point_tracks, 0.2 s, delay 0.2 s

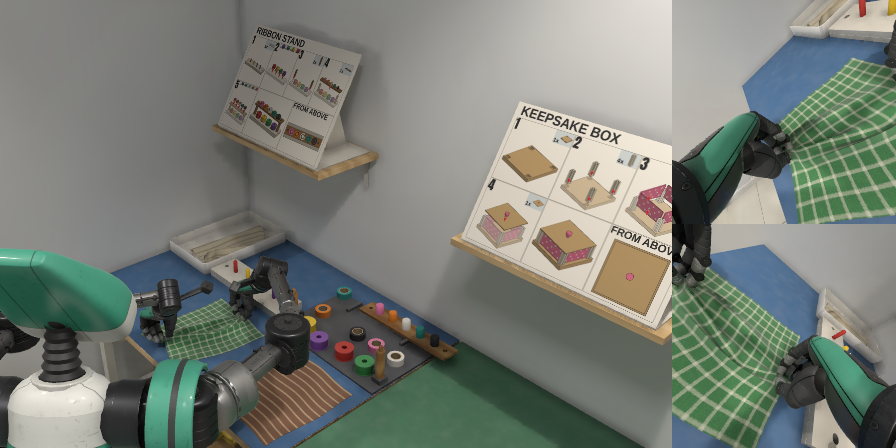R -249 247 1977, -5 88 46, -68 -37 63, 6, tips 16 40 120, 21 56 123, 4 66 124, -12 64 122, -28 66 110. L -426 285 1872, 0 86 50, 55 42 -72, 0, tips 15 -45 122, 23 -57 125, 3 -55 125, -13 -50 122, -28 -53 109. Base. Camera 1165, 1 -88 -47
0: (241.3, 277.4, 1.921)
1: (244.7, 317.7, 1.969)
2: (238.8, 313.4, 1.985)
3: (0.016, 0.040, 0.120)
4: (0.021, 0.056, 0.123)
5: (0.004, 0.066, 0.124)
6: (-0.012, 0.064, 0.122)
7: (-0.028, 0.066, 0.110)
10: (160.9, 297.1, 1.811)
11: (168.2, 337.8, 1.864)
12: (165.2, 333.6, 1.879)
13: (0.015, -0.045, 0.122)
14: (0.023, -0.057, 0.125)
15: (0.003, -0.055, 0.125)
16: (-0.013, -0.050, 0.122)
17: (-0.028, -0.053, 0.109)
base: (0.000, 0.000, 0.000)

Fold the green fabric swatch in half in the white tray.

0: (241.4, 278.7, 1.923)
1: (244.0, 318.4, 1.972)
2: (239.5, 315.0, 1.985)
3: (0.016, 0.040, 0.121)
4: (0.020, 0.054, 0.123)
5: (0.004, 0.061, 0.124)
6: (-0.013, 0.057, 0.122)
7: (-0.027, 0.061, 0.110)
10: (160.9, 297.1, 1.812)
11: (168.2, 337.7, 1.865)
12: (165.2, 333.6, 1.880)
13: (0.019, -0.069, 0.109)
14: (0.020, -0.040, 0.118)
15: (0.004, -0.046, 0.121)
17: (-0.027, -0.053, 0.109)
